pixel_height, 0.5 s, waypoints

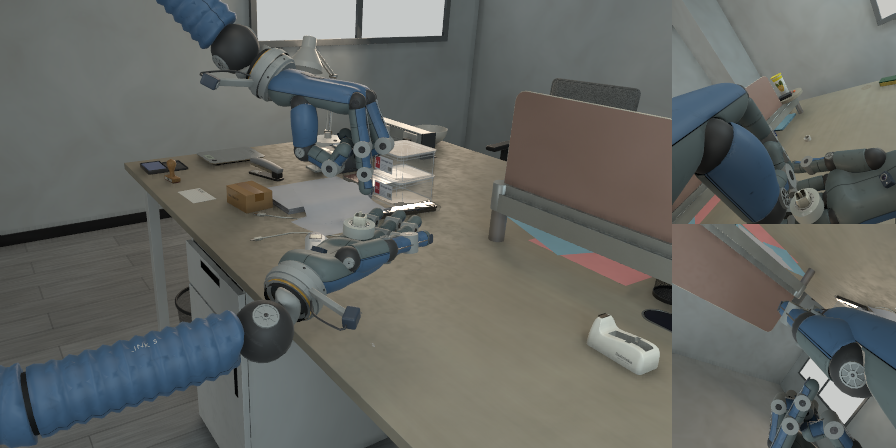R 75 273 902, 28 -84 47, 43 55 72, 45, tips 92 165 119, 46 229 155, 7 245 162, -31 232 155. L 44 296 934, 35 91 -22, -87 40 27, 0, tips 42 -74 133, 31 -85 201, 10 -70 126, -18 -64 110. Camera 625, 1 37 93, 100 -2 0

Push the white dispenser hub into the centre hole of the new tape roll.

R379173352500500500501t500500500i500500500m500501499r500500500 L358186319500500500500t495503495i501508498m501500494r500500497
